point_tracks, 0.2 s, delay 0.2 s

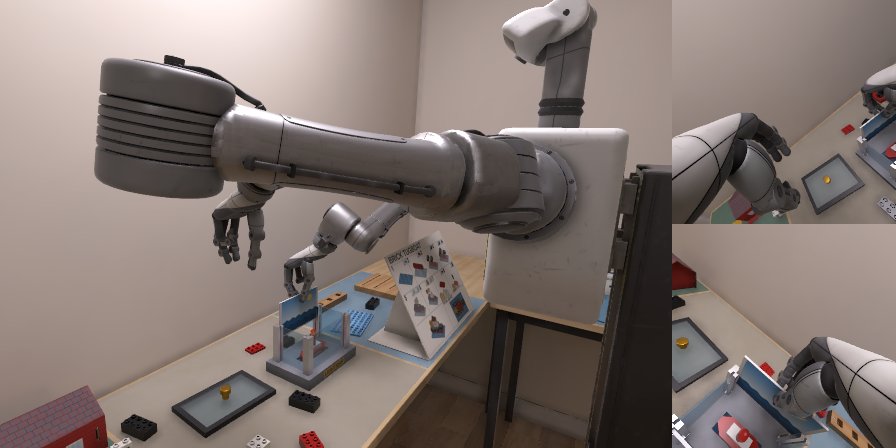R -94 192 1074, 0 99 10, -91 -4 41, 0, tips 18 45 134, 24 61 134, 5 57 132, -11 41 63. L -181 66 789, -2 98 21, 78 15 -61, 47, tips 13 -19 134, 26 -82 136, 7 -83 136, -11 -43 71. Base. Camera 1387, 2 -98 -21
0: (298.7, 250.9, 1.062)
1: (302.4, 296.5, 1.070)
2: (295.8, 295.6, 1.078)
3: (0.018, 0.045, 0.134)
4: (0.024, 0.061, 0.134)
5: (0.005, 0.057, 0.132)
6: (-0.011, 0.041, 0.063)
10: (239.4, 195.4, 0.764)
11: (252.7, 260.7, 0.769)
12: (230.6, 253.8, 0.810)
13: (0.013, -0.019, 0.134)
14: (0.026, -0.082, 0.136)
15: (0.007, -0.083, 0.136)
16: (-0.011, -0.043, 0.071)
base: (0.000, 0.000, 0.000)

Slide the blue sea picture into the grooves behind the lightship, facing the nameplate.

0: (298.8, 270.2, 1.072)
1: (302.3, 315.2, 1.080)
2: (295.7, 314.2, 1.089)
3: (0.021, 0.060, 0.128)
4: (0.024, 0.055, 0.133)
5: (0.005, 0.050, 0.127)
6: (-0.011, 0.041, 0.064)
10: (239.6, 195.5, 0.765)
11: (252.8, 260.7, 0.769)
12: (230.7, 253.9, 0.810)
15: (0.007, -0.084, 0.136)
